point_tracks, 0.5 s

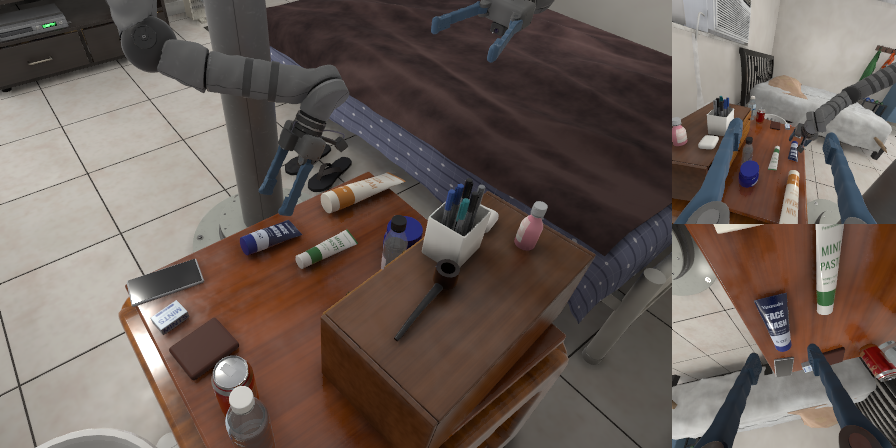R -128 -56 1022, -42 84 34, 57 54 -63, 73. L 251 -363 923, -74 56 -37, -67 -58 47, 124. Camera 812, 1 -70 -71
0: (297.8, 147.5, 0.981)
1: (265.8, 186.7, 1.051)
2: (286.8, 208.3, 0.993)
10: (500.8, 12.5, 0.967)
11: (434.9, 23.2, 0.957)
12: (493.8, 52.2, 0.890)

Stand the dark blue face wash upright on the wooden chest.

0: (301.8, 162.8, 1.006)
1: (263.6, 196.8, 1.066)
2: (285.1, 220.6, 1.013)
10: (500.8, 12.5, 0.968)
11: (435.0, 23.2, 0.957)
12: (493.9, 52.1, 0.890)
